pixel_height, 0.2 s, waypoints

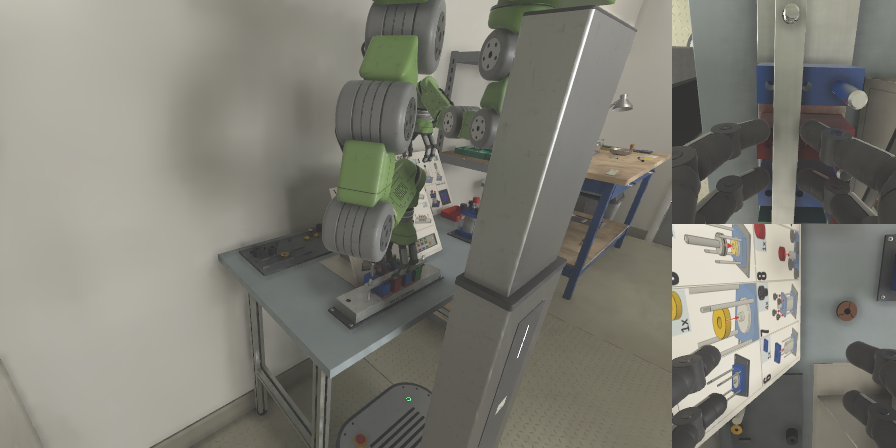R 342 268 1340, 0 100 0, 64 0 -77, 81, tips 18 -49 147, 18 49 147, -18 49 147, -18 -49 147. L 175 457 760, 0 100 0, -64 0 77, 19, tips 19 18 147, 18 -17 146, -18 -17 146, -18 17 146. Base. Camera 551, 2 40 92, 100 -4 0

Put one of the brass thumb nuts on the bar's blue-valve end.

R416155283500500500501t500499500i500501500m500500500r500500500 L390253134504491503518t500508500i500490500m500492500r500510500 B500500500
